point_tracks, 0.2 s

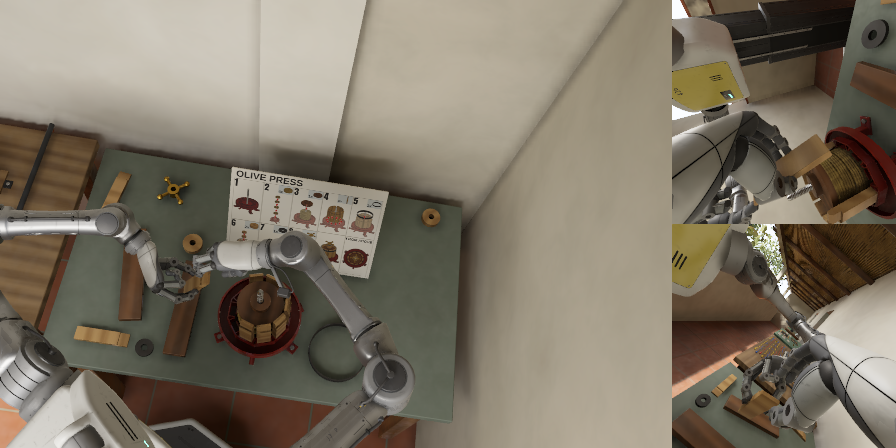R -281 111 1497, -53 31 79, -85 -22 -48, 43, tips 14 21 134, 26 80 135, 7 81 136, -11 43 72. L -349 142 1575, 85 23 48, 3 -93 37, 29, tips 15 -29 134, 26 -74 135, 7 -74 135, -11 -47 60. Base. Camera 1769, 11 -42 -90
0: (234.1, 257.3, 1.402)
1: (225.7, 273.7, 1.512)
2: (199.8, 268.6, 1.481)
3: (0.014, 0.021, 0.134)
4: (0.026, 0.080, 0.135)
5: (0.007, 0.081, 0.136)
6: (-0.011, 0.043, 0.072)
10: (142.0, 272.1, 1.517)
11: (192.2, 271.8, 1.584)
12: (189.9, 291.2, 1.566)
13: (0.015, -0.029, 0.134)
14: (0.026, -0.074, 0.135)
15: (0.007, -0.074, 0.135)
16: (-0.011, -0.047, 0.060)
base: (0.000, 0.000, 0.000)

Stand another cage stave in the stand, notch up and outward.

0: (234.1, 257.7, 1.401)
1: (225.8, 274.1, 1.511)
2: (199.7, 269.0, 1.481)
3: (0.013, 0.020, 0.134)
5: (0.007, 0.080, 0.135)
10: (142.3, 272.3, 1.517)
11: (192.1, 275.0, 1.581)
12: (190.5, 288.5, 1.568)
13: (0.018, -0.059, 0.122)
14: (0.024, -0.059, 0.131)
15: (0.007, -0.058, 0.129)
16: (-0.011, -0.046, 0.060)
